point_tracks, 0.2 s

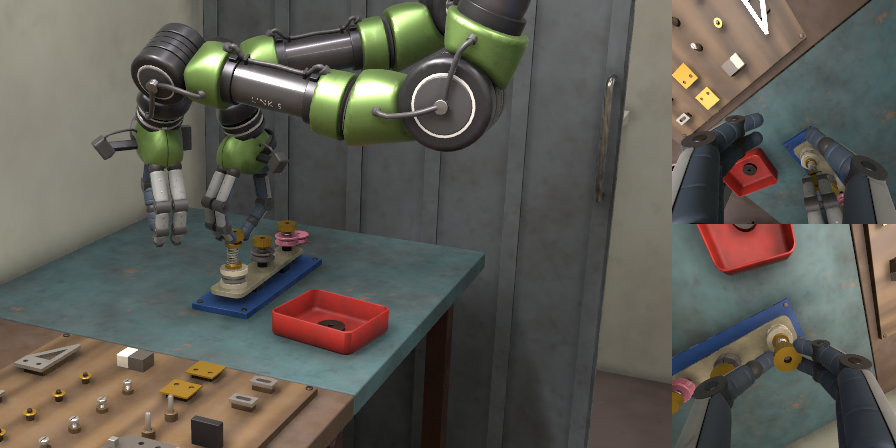R -143 10 1453, -15 97 17, -68 3 -74, 18, tips 0 -17 143, 12 18 145, -12 19 146. L -229 3 1328, -2 95 30, -41 -28 87, 46, tips 0 32 146, 12 -31 146, -12 -31 147. Base. Camera 560, 2 -95 -30
0: (246.4, 147.6, 1.432)
1: (245.0, 229.6, 1.467)
2: (225.2, 230.5, 1.439)
3: (0.000, -0.017, 0.143)
4: (0.012, 0.018, 0.145)
5: (-0.012, 0.019, 0.146)
10: (157.4, 136.0, 1.292)
11: (153.9, 218.6, 1.356)
12: (166.9, 232.8, 1.299)
13: (0.000, 0.032, 0.146)
14: (0.012, -0.031, 0.146)
15: (-0.012, -0.031, 0.147)
base: (0.000, 0.000, 0.000)

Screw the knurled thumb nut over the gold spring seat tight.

0: (248.5, 148.2, 1.419)
1: (242.4, 230.1, 1.453)
2: (226.3, 228.0, 1.448)
3: (0.000, 0.021, 0.117)
4: (0.012, -0.016, 0.128)
5: (-0.012, -0.018, 0.125)
10: (157.0, 136.2, 1.292)
11: (153.5, 218.8, 1.356)
12: (166.5, 233.0, 1.300)
13: (0.000, 0.032, 0.145)
base: (0.000, 0.000, -0.001)
